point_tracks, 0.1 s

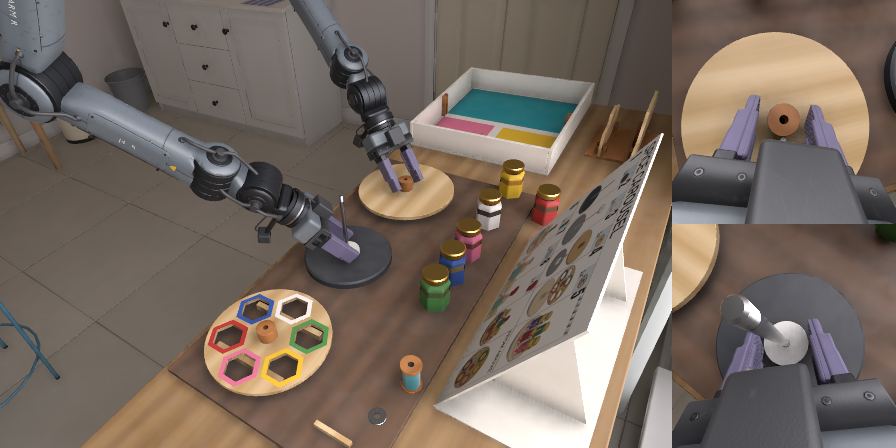R 21 39 917, 72 48 50, 15 60 -79, 50. L 154 -94 1057, 43 90 3, -84 40 -37, 50. Base. Camera 1402, -10 -78 -62
0: (298.2, 212.5, 0.856)
1: (342.8, 232.2, 0.944)
2: (348.9, 255.4, 0.889)
10: (382.1, 130.6, 1.053)
11: (392.5, 186.3, 1.044)
12: (417.5, 174.4, 1.070)
base: (0.000, 0.000, 0.000)

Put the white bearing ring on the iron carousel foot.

0: (298.1, 212.7, 0.857)
1: (342.1, 230.9, 0.949)
2: (349.1, 257.5, 0.886)
10: (382.2, 130.7, 1.053)
11: (398.4, 183.6, 1.049)
12: (411.9, 177.2, 1.063)
